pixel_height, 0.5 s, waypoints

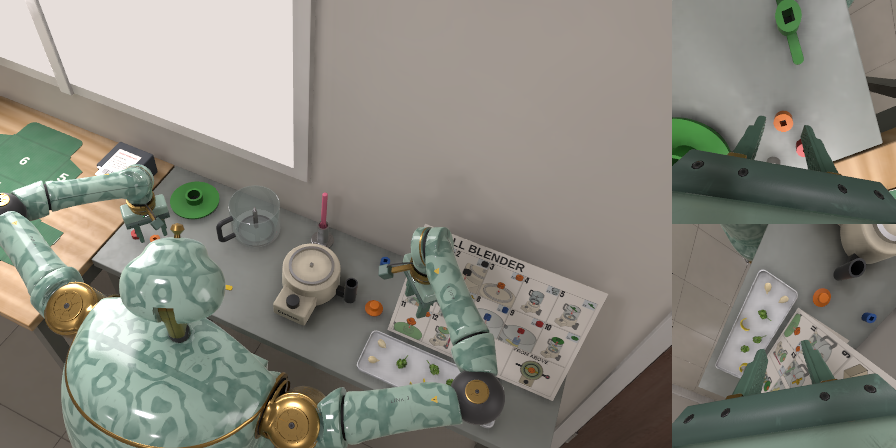R 235 1118 669, 0 100 0, -34 0 94, 48. L -429 1284 959, 1 100 1, -91 1 -41, 50. Base. Camera 1318, 4 78 62, 100 -5 0

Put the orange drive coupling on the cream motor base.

R415301199 L154237018499500500460 B500500500
